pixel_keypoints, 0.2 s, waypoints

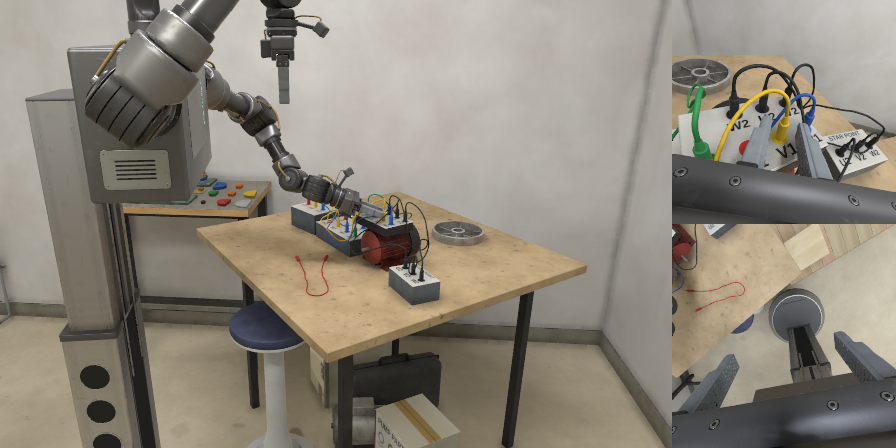R -112 -279 1157, 0 94 34, 10 34 -94, 110. L 133 -37 1666, 94 34 9, -3 34 -94, 28. Base. Camera 709, 0 -94 -34

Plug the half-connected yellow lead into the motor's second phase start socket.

R445219501447302501448311501 L498439493533466494533459494 B500500500
